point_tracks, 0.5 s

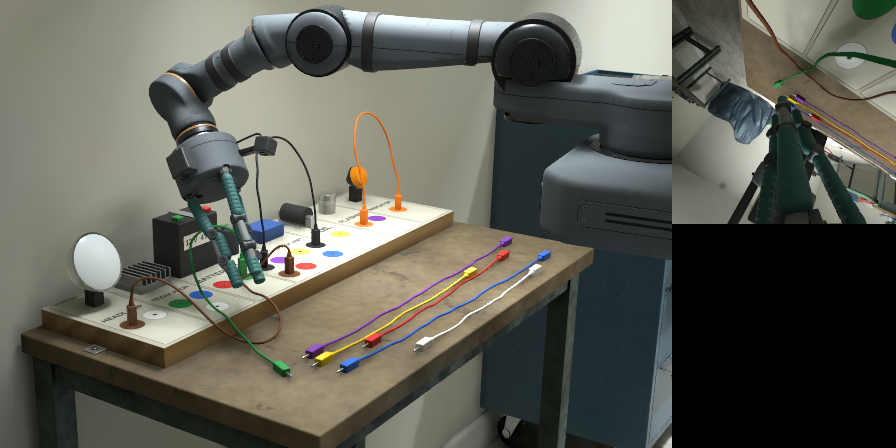R -118 65 1424, 36 85 -37, -38 50 78, 23. Base. Camera 585, 1 -96 -29
0: (219.0, 196.2, 1.469)
1: (252.7, 263.9, 1.407)
2: (242.5, 278.8, 1.441)
base: (0.000, 0.000, 0.000)

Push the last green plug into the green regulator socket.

0: (223.6, 244.9, 1.439)
1: (263.8, 312.5, 1.377)
2: (253.0, 328.1, 1.409)
